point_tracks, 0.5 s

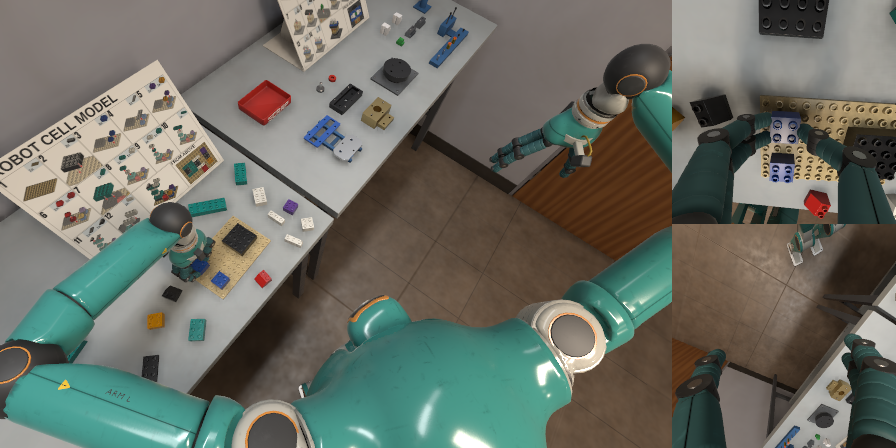R 398 -116 703, -12 43 90, -99 -13 -7, 126, tips 0 -75 146, 12 74 147, -12 74 147. L -337 100 850, -13 45 89, 52 -73 45, 25, tips 0 22 144, 12 -20 147, -12 -20 146. Base. Camera 875, 12 -43 -89
0: (574.8, 125.7, 0.596)
1: (564.8, 170.7, 0.709)
2: (496.5, 160.7, 0.698)
3: (0.000, -0.075, 0.146)
4: (0.012, 0.074, 0.147)
5: (-0.012, 0.074, 0.147)
10: (185.7, 244.5, 0.744)
11: (204.1, 256.6, 0.860)
12: (191.3, 270.8, 0.840)
13: (0.000, 0.022, 0.144)
14: (0.012, -0.020, 0.147)
15: (-0.012, -0.020, 0.146)
base: (0.000, 0.000, 0.000)

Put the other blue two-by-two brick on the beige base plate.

0: (574.6, 125.7, 0.596)
1: (564.7, 170.7, 0.709)
2: (496.5, 160.7, 0.698)
10: (186.2, 244.1, 0.746)
11: (202.4, 258.5, 0.859)
12: (193.9, 268.0, 0.846)
13: (0.000, -0.010, 0.129)
14: (0.012, 0.006, 0.135)
15: (-0.012, 0.005, 0.135)
